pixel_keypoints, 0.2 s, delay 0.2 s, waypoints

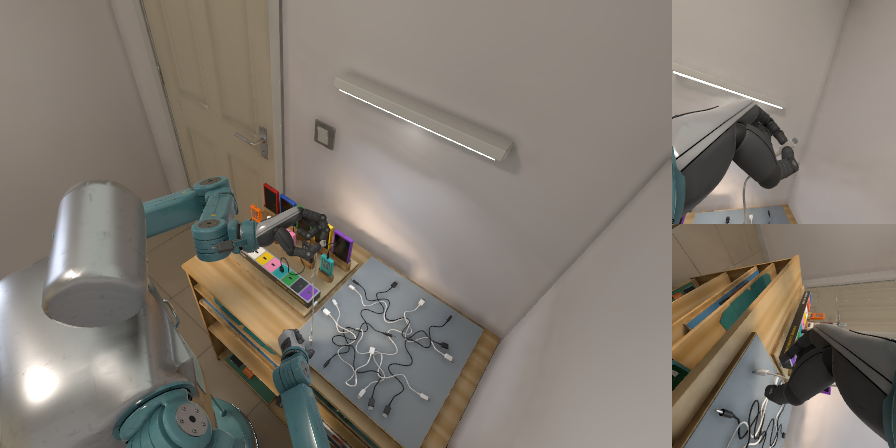R -89 342 997, 43 28 86, -63 -58 51, 26, tips 15 19 124, 15 76 126, 6 44 74. L -20 40 689, 86 51 -2, -50 83 -24, 1, tips 18 -34 107, 19 -55 108, 6 -46 62. Base. Camera 1843, 9 -70 -71

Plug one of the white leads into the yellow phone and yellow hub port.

R438671537471684518465668518t500507499i500492499m500500499 L437481499487534500491523498t501488493i502509496m500500500 B500500500
